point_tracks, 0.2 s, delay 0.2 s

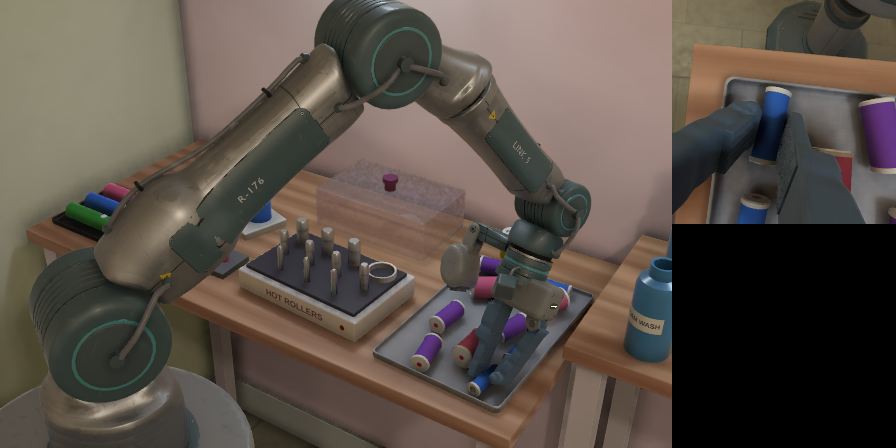R 201 201 1149, -35 92 15, -67 -36 64, 20. Base. Camera 780, -2 -86 -51
0: (514.5, 289.6, 1.131)
1: (492.4, 375.8, 1.136)
2: (469.7, 362.1, 1.162)
base: (0.000, 0.000, 0.000)

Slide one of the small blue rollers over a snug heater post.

0: (515.5, 279.2, 1.123)
1: (487.4, 362.6, 1.134)
2: (475.9, 355.7, 1.147)
